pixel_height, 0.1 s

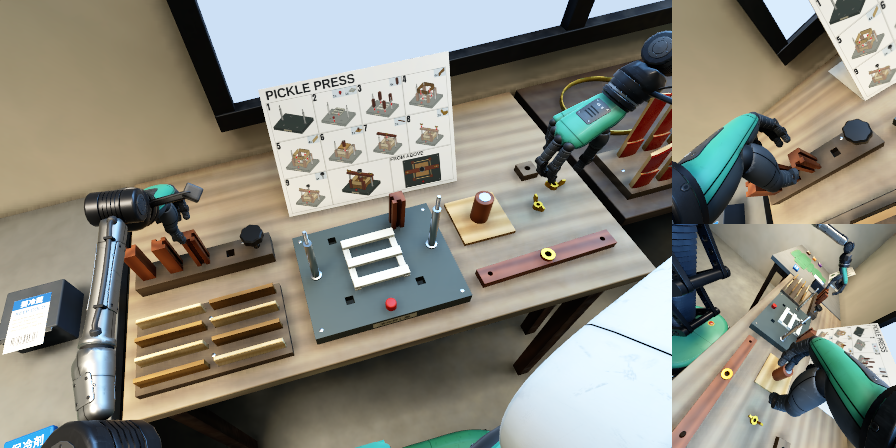R 362 599 527, 0 100 0, -96 0 -28, 43, tips 15 18 125, 24 76 126, 6 76 126, -10 40 66, -22 39 60. L -365 632 473, 0 100 0, 23 0 -97, 41, tips 15 -18 125, 24 -74 125, 7 -75 126, -10 -40 66, -21 -39 60. Base. Camera 796, -8 81 58, 100 10 0

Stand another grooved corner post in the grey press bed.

Rt500500500l500500500 L181230149499498501499t500499500i500501500m500500500r500500499l501500499 B500500500
